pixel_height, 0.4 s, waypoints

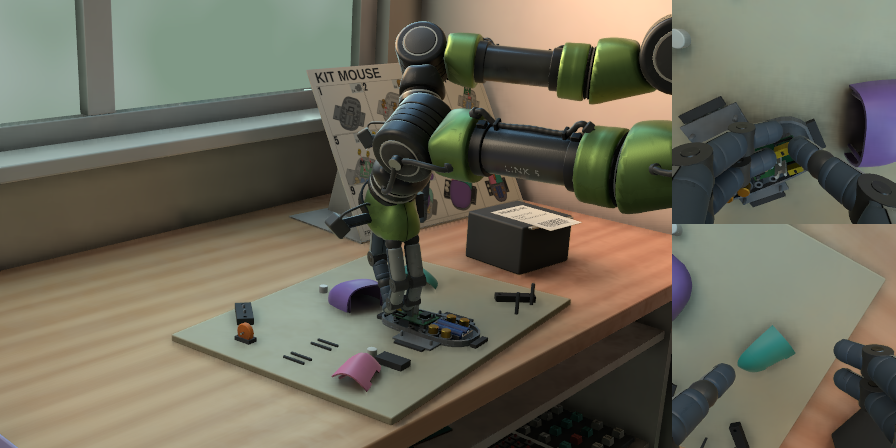R 120 365 1256, 0 100 0, 11 0 99, 71, tips 0 -44 146, 12 43 146, -12 43 147. L 83 412 1069, 8 99 8, -39 -4 92, 5, tips 0 12 145, 12 -10 145, -12 -12 146. Base. Camera 457, 1 29 96, 100 -3 0

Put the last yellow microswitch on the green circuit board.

R412219092500500500501t500500500i500500500m500500500 L393301039496505498497t500498499i500500500m500504499 B500500500
